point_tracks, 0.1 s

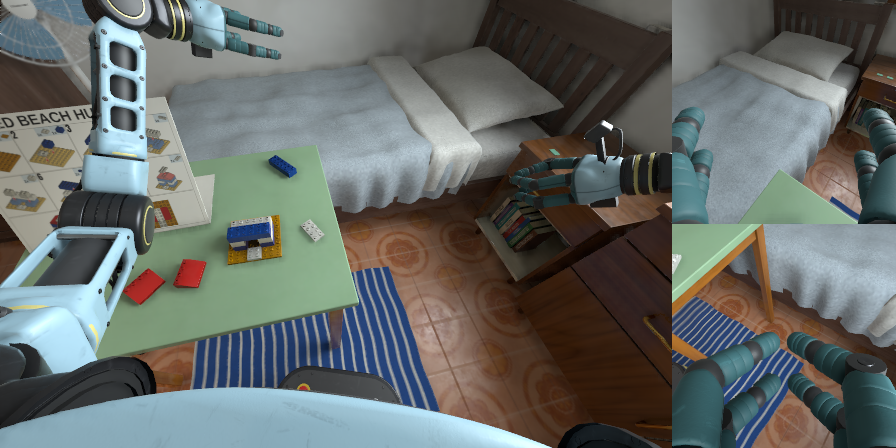R 370 -77 492, -53 -3 85, 70 -58 41, 4, tips 19 -10 131, 19 10 131, -19 11 131, -19 -11 131. L -164 -380 499, 63 -35 69, 74 55 -39, 112, tips 19 66 131, 19 -66 131, -19 -66 131, -19 66 131. Base. Camera 1261, 0 -58 -81
0: (610.9, 176.2, 0.391)
1: (519.4, 187.1, 0.487)
2: (524.2, 180.7, 0.498)
3: (0.019, -0.010, 0.131)
4: (0.019, 0.010, 0.131)
5: (-0.019, 0.011, 0.131)
6: (-0.019, -0.011, 0.131)
10: (191.5, 20.7, 0.416)
11: (274.1, 42.3, 0.474)
12: (234.0, 25.4, 0.525)
13: (0.019, 0.066, 0.131)
14: (0.019, -0.066, 0.131)
15: (-0.019, -0.066, 0.131)
16: (-0.019, 0.066, 0.131)
base: (0.000, 0.000, 0.000)

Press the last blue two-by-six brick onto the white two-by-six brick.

0: (610.9, 176.1, 0.390)
1: (519.3, 187.1, 0.487)
2: (524.2, 180.6, 0.497)
3: (0.019, -0.011, 0.131)
10: (204.7, 51.5, 0.456)
11: (279.0, 72.1, 0.518)
12: (241.6, 54.0, 0.569)
